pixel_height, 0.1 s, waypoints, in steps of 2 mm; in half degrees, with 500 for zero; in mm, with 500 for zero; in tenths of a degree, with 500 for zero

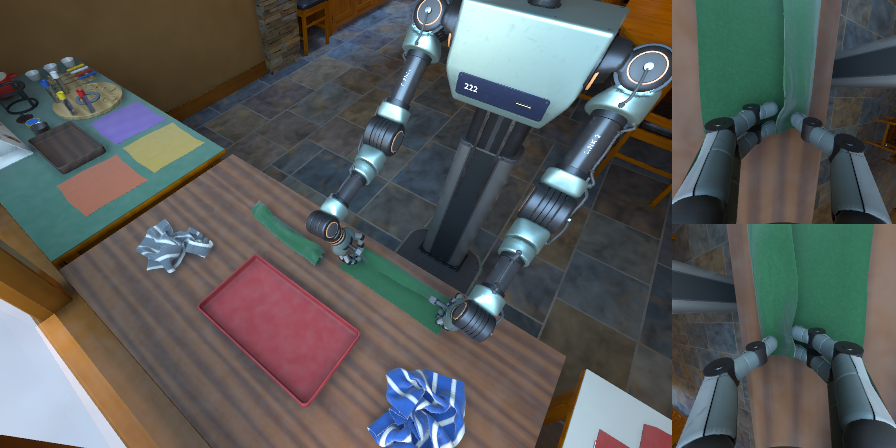R 71 920 607, 46 87 19, -55 45 -70, 14, tips 0 -16 145, 12 15 146, -12 14 146. L 325 920 406, 8 87 49, 55 -45 70, 14, tips 0 16 145, 12 -15 146, -12 -14 146. Base. Camera 1724, 0 78 62, 100 0 0

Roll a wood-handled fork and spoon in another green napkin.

R356251404500500500501t500501501i500500500m500503501 L447309404499500501501t500500500i500500500m500497501 B500501500
